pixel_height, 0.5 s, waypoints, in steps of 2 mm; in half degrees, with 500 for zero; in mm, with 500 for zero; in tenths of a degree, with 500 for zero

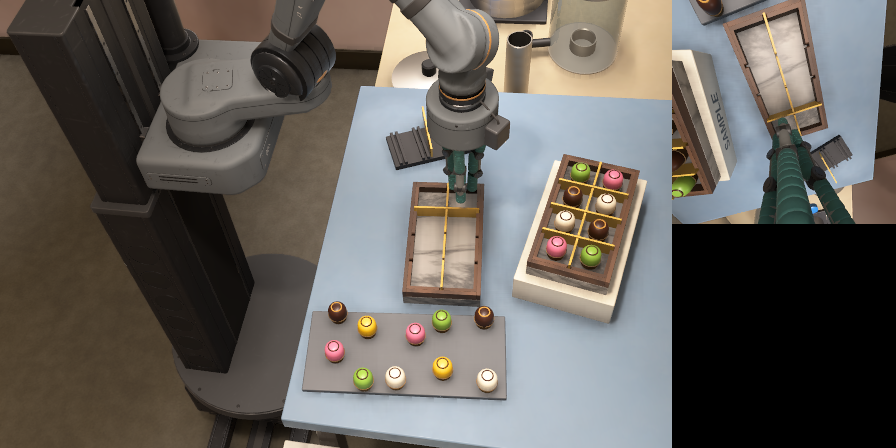R 77 1018 821, 0 100 0, -95 0 -30, 18. Base. Camera 1947, -10 80 60, 99 12 0

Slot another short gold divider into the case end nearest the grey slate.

R453149466500570500499 B500500500
